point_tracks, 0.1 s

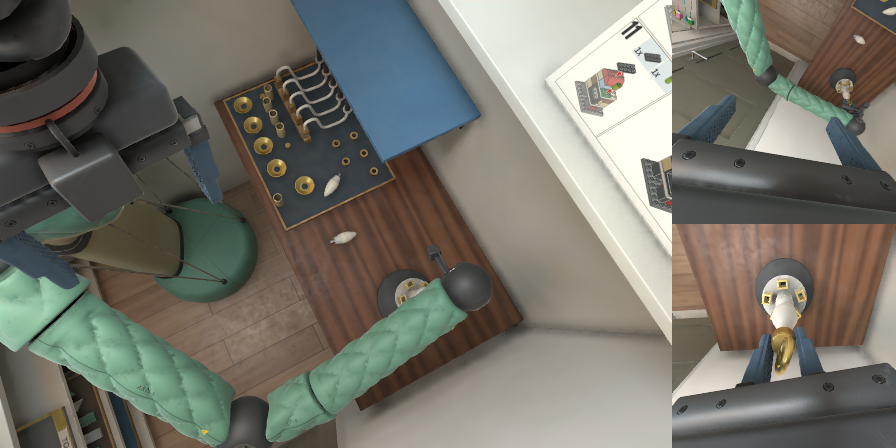R 234 165 879, -3 24 97, 80 -57 17, 27. L -152 1 287, -5 51 86, 76 -54 36, 110. Base. Camera 1215, 2 -24 -97
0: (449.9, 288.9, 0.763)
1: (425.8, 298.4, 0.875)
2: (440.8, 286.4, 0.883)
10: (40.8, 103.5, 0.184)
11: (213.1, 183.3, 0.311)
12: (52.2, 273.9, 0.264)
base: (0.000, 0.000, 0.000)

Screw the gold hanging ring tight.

0: (449.3, 288.3, 0.763)
1: (425.7, 294.2, 0.878)
2: (440.5, 289.6, 0.881)
10: (40.8, 103.5, 0.184)
11: (213.0, 183.4, 0.311)
12: (52.1, 273.9, 0.264)
